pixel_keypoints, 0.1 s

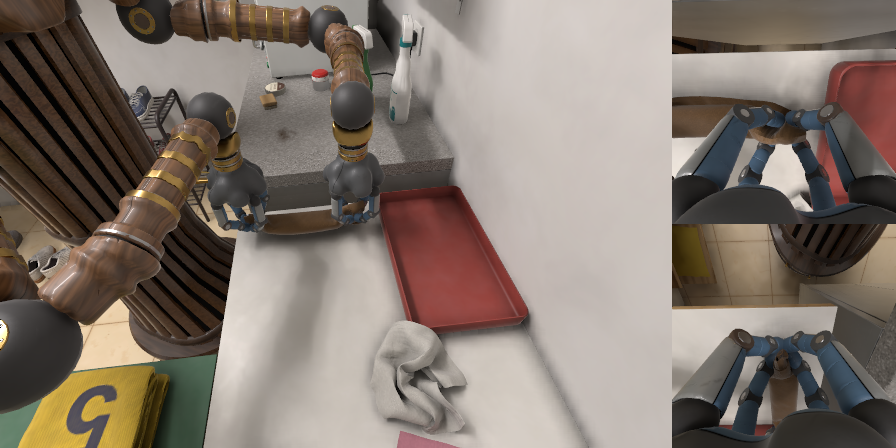R -209 -1 762, 5 68 74, 65 -58 49, 4, tips 0 -12 174, 10 -1 173, 2 12 174, -13 -2 174. L 44 -22 764, 5 67 74, 65 -58 49, 11, tips 0 17 175, 13 2 173, 0 -14 173, -12 0 172. Base. Camera 1419, -5 -68 -74

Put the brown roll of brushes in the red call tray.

R400441496412500499416495494t500510494i483501489m498482488r519502488 L516427494520481491515488499t500489493i485498490m500516490r514500491 B500500500
